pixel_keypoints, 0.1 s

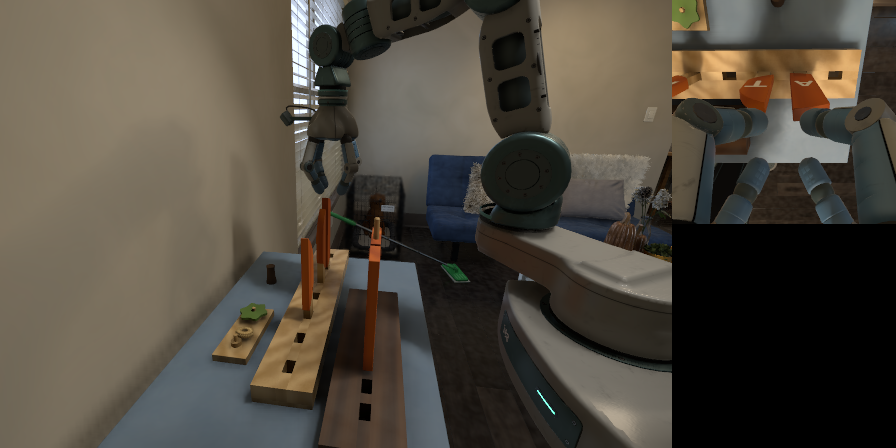R -8 -86 700, -1 94 33, 81 -19 56, 44, tips 0 -31 158, 31 0 158, 0 32 158, -32 0 158. Base. Camera 405, 1 -94 -34

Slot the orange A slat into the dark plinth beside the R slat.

R491357539480442542500438536t500500500i500500500m500500500r500500500 B500500500
